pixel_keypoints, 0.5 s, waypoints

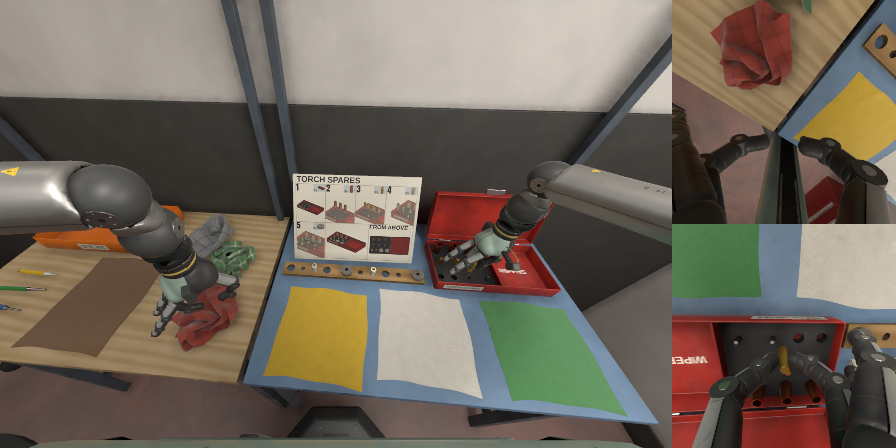R 421 125 681, -8 70 71, -100 -4 -8, 8, tips 0 -14 145, 23 78 145, 0 11 147, -23 80 145. L -274 176 497, -1 71 71, 90 -31 32, 28, tips 0 24 129, 23 -102 129, 0 -22 131, -23 -103 129. Base. Head 0 45. Camera 671, 0 -70 -71

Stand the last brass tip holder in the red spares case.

R663509533644548529638550526t500507498i500500500m500490496r500499500 L352572499390609501363624497t500501501i500500500m500500500r500500500 B500500500
